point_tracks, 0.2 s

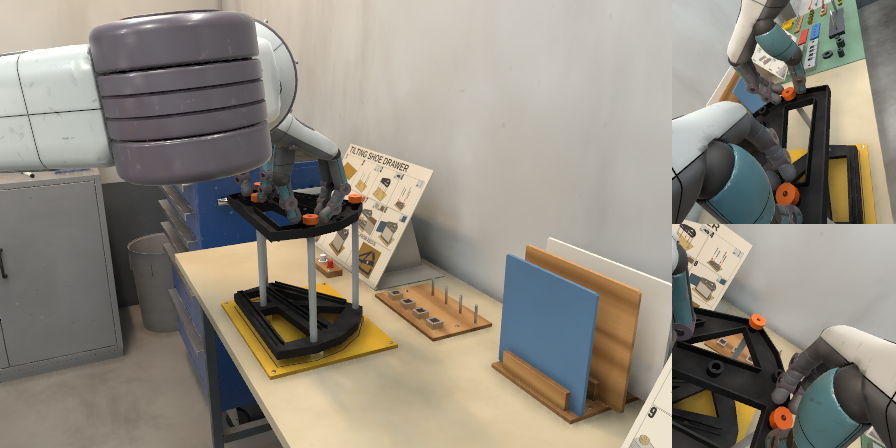R -45 -23 978, 1 96 28, 92 -12 38, 28, tips 21 34 153, 34 82 155, 9 82 155. L -152 -67 1122, 0 95 30, -82 -17 54, 28, tips 21 -34 153, 33 -82 154, 9 -82 155. Base. Camera 547, -1 -95 -30
0: (305.8, 136.9, 0.945)
1: (294.2, 210.9, 0.969)
2: (321.0, 207.6, 0.987)
3: (0.021, 0.034, 0.153)
4: (0.034, 0.082, 0.155)
5: (0.009, 0.082, 0.155)
10: (252.7, 124.6, 1.086)
11: (246.1, 186.2, 1.135)
12: (264.8, 189.7, 1.109)
13: (0.021, -0.034, 0.153)
14: (0.033, -0.082, 0.154)
15: (0.009, -0.082, 0.155)
base: (0.000, 0.000, 0.000)

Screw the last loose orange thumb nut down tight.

0: (306.8, 137.3, 0.943)
1: (298.3, 212.5, 0.961)
2: (318.8, 206.7, 0.994)
3: (0.021, 0.033, 0.154)
10: (252.1, 125.2, 1.086)
11: (243.3, 188.1, 1.126)
12: (267.2, 189.1, 1.117)
